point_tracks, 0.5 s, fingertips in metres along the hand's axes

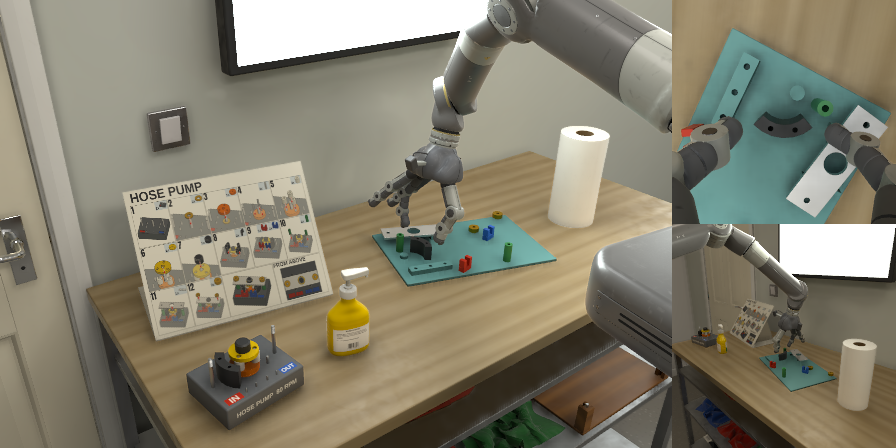R 183 3 1356, -20 94 28, -65 -34 68, 74, tips 0 -49 176, 30 124 157, 0 48 178, -30 123 158. Base. Camera 1535, -1 -89 -46
0: (435.3, 169.9, 1.322)
1: (438.4, 232.2, 1.325)
2: (405.6, 217.1, 1.388)
3 thumb: (0.000, -0.049, 0.176)
4 index: (0.030, 0.124, 0.157)
5 middle: (0.000, 0.048, 0.178)
6 ring: (-0.030, 0.123, 0.158)
base: (0.000, 0.000, 0.000)

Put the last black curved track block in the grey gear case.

0: (434.9, 182.7, 1.335)
1: (438.0, 244.5, 1.337)
2: (405.4, 228.7, 1.401)
3 thumb: (0.000, -0.050, 0.176)
4 index: (0.030, 0.125, 0.158)
6 ring: (-0.030, 0.125, 0.157)
